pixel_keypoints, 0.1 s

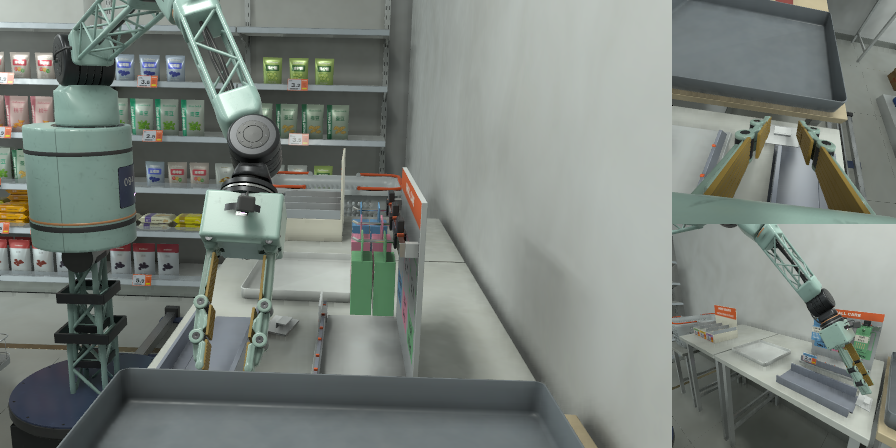R -151 184 885, -6 90 -42, -100 -6 2, 52. Base. Camera 458, 2 -97 -22

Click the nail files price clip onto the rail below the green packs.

R399585495416709495364706495 B500500500
